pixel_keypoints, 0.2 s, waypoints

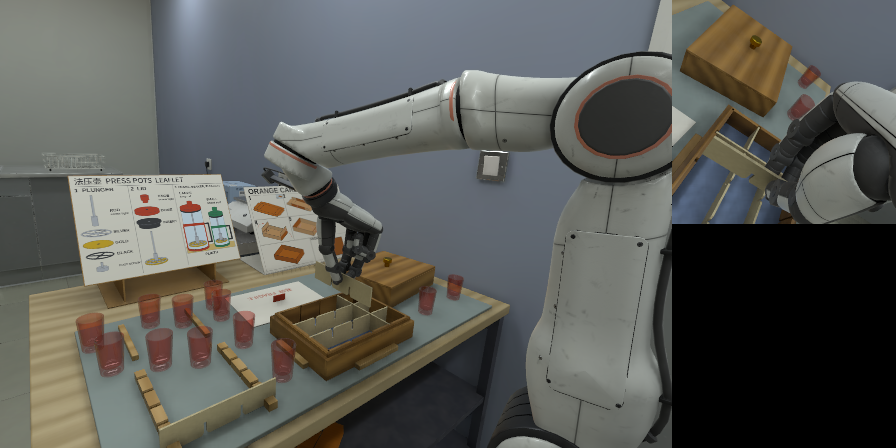R 11 107 730, -4 97 25, 76 -14 64, 0, tips 22 57 176, 34 76 177, 9 76 177, -14 60 80, -31 60 72. Base. Camera 1278, 6 -97 -23

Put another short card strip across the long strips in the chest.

R511515529505595528512591527t502516494i498492497m499492496r500500500l501500500 B500500500
